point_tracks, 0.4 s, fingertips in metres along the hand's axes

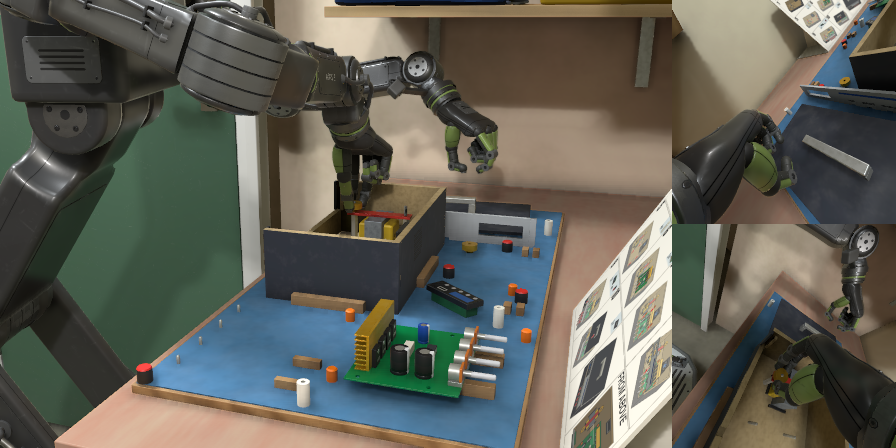R 27 -35 1153, 0 96 29, 39 -27 88, 15, tips 16 33 124, 24 62 126, 7 64 125, -10 40 59, -21 40 53. L 247 -89 1339, 12 98 16, -67 -4 74, 11, tips 18 -28 106, 18 -66 108, 6 -43 74, -10 -40 66, -22 -39 60. Base. Camera 390, -1 -96 -29
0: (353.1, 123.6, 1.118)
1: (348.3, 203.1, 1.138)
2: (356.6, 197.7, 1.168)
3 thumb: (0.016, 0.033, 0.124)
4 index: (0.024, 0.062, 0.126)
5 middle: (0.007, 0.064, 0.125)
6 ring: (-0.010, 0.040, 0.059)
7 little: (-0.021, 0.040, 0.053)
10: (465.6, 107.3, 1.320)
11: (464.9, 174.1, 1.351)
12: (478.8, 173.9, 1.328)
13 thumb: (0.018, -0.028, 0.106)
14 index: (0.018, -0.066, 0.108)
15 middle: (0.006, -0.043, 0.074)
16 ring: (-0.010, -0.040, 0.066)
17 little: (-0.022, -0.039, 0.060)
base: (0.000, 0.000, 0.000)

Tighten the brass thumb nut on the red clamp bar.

0: (354.0, 122.4, 1.116)
1: (351.1, 200.7, 1.143)
2: (356.6, 197.6, 1.160)
3 thumb: (0.018, 0.052, 0.117)
4 index: (0.021, 0.047, 0.121)
5 middle: (0.005, 0.057, 0.122)
6 ring: (-0.011, 0.042, 0.056)
7 little: (-0.021, 0.040, 0.052)
10: (465.6, 107.0, 1.320)
11: (464.9, 173.8, 1.350)
12: (478.9, 173.6, 1.327)
15 middle: (0.006, -0.043, 0.075)
17 little: (-0.021, -0.039, 0.060)
